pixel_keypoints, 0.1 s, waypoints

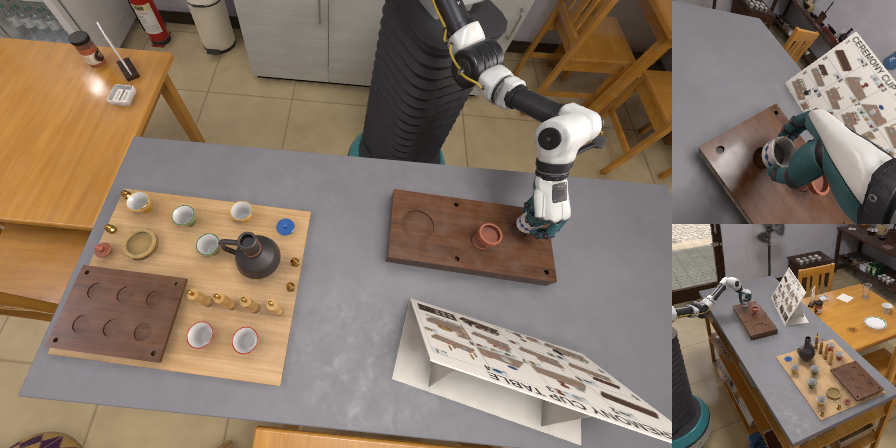R 481 -9 754, -3 40 92, 24 89 -38, 42, tips 16 18 125, 23 74 125, 6 75 125, -10 43 56, -22 42 51. Base. Camera 791, 3 -40 -91

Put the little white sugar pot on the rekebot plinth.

R721467539684487529694512537t500518497i499491498m500491498r500500500l501499501 B500499500
